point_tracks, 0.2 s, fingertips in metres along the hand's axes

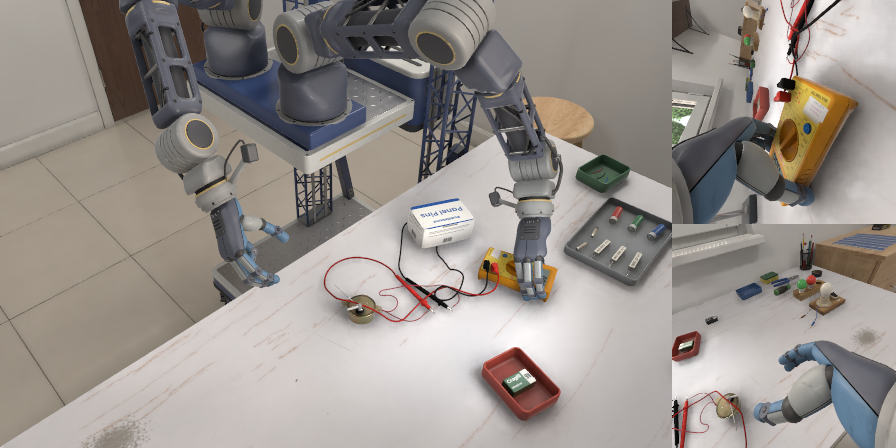R -92 52 902, 76 44 48, -20 86 -46, 58, tips 12 4 104, 20 75 105, 5 75 105, -9 34 55. L 358 103 1063, 34 85 41, 47 -53 71, 66, tips 8 1 104, 17 -78 107, 4 -76 105, -10 -77 102. Camera 791, -1 -76 -66
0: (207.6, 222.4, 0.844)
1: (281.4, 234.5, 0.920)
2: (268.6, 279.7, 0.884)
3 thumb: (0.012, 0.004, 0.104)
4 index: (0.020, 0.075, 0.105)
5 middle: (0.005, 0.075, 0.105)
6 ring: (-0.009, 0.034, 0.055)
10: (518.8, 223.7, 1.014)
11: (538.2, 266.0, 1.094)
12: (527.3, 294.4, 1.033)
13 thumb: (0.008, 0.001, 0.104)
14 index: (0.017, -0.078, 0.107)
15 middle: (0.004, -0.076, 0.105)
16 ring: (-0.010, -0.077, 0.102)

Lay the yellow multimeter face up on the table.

0: (207.4, 222.3, 0.844)
1: (281.3, 234.3, 0.920)
2: (268.5, 279.8, 0.884)
6 ring: (-0.009, 0.034, 0.056)
10: (518.8, 223.7, 1.015)
11: (537.7, 267.2, 1.092)
12: (527.7, 293.3, 1.035)
13 thumb: (0.008, 0.002, 0.104)
14 index: (0.018, -0.078, 0.107)
15 middle: (0.004, -0.077, 0.105)
16 ring: (-0.010, -0.078, 0.102)
